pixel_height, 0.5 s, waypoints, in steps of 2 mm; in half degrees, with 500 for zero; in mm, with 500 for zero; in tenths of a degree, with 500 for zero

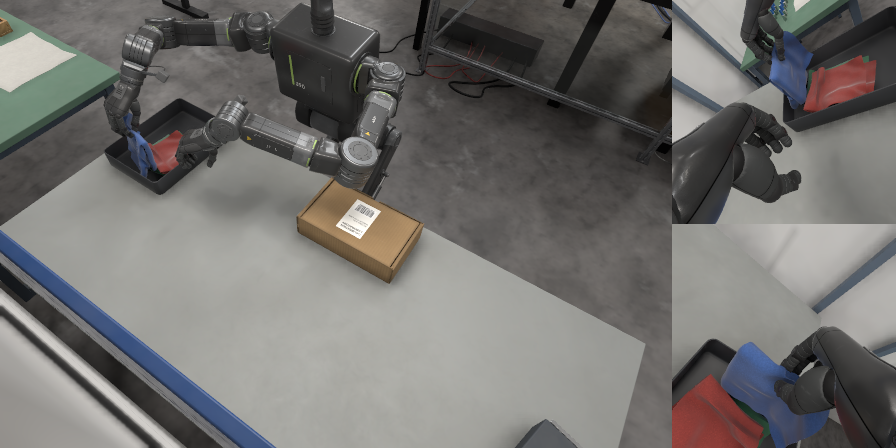R -551 885 968, -3 100 -4, -55 -5 -83, 0, tips 14 43 122, 18 58 126, 4 58 125, -13 52 122, -28 53 110. L -337 881 854, -10 99 3, 96 10 -27, 30, tips 15 -24 124, 21 -69 125, 4 -70 126, -12 -70 121, -27 -72 109. Base. Camera 1883, 2 80 59, 100 -3 0

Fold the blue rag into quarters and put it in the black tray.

R130122513500500499500t505525488i502481492m500492496r500500499l500500500 L200160501500500500499t500500500i499500501m500500500r500501500l499500500
